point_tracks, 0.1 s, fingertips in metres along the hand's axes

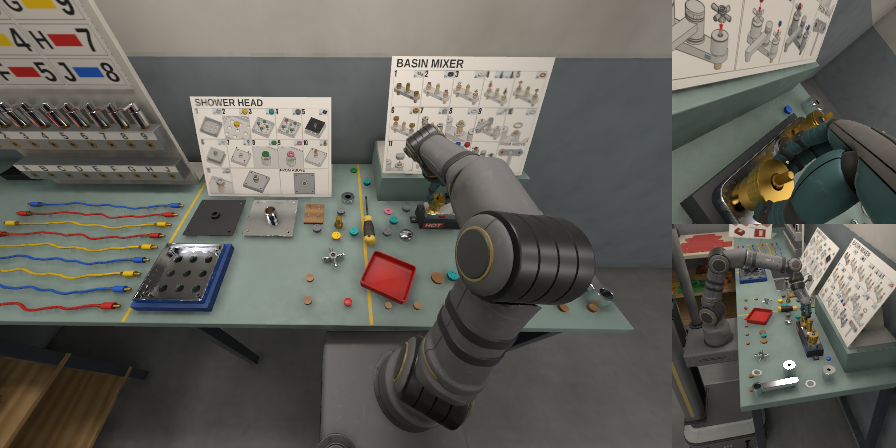R 289 -69 631, 0 64 77, 99 -12 10, 32, tips 12 17 105, 20 62 105, 4 60 106. Base. Head 0 50. Camera 1331, 0 -64 -77
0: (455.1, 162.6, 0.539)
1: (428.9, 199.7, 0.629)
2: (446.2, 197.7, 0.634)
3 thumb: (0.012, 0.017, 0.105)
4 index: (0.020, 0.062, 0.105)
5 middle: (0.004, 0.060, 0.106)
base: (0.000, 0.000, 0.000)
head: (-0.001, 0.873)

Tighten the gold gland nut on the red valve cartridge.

0: (455.1, 162.5, 0.540)
1: (429.5, 200.8, 0.626)
2: (445.5, 196.3, 0.638)
3 thumb: (0.012, 0.016, 0.105)
4 index: (0.020, 0.063, 0.105)
5 middle: (0.004, 0.062, 0.105)
